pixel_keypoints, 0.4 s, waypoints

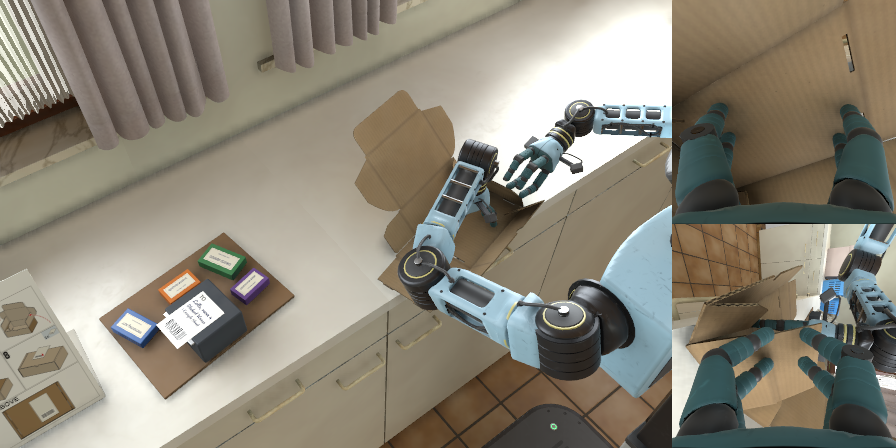R 413 -88 1402, -69 71 -8, -34 -42 -84, 25, tips 20 -17 128, 19 24 130, -19 24 131, -19 -20 129. L 303 5 1433, 4 64 76, -92 32 -22, 112, tips 18 67 131, 19 -67 131, -19 -66 131, -19 66 131. Base. Camera 1119, -5 -65 -76

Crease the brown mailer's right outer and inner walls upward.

R718364488682425486682405480t498493502i500500500m500499500r500491502 L632453506603517506648494504t501495501i500505502m500501501r500496502 B500500500
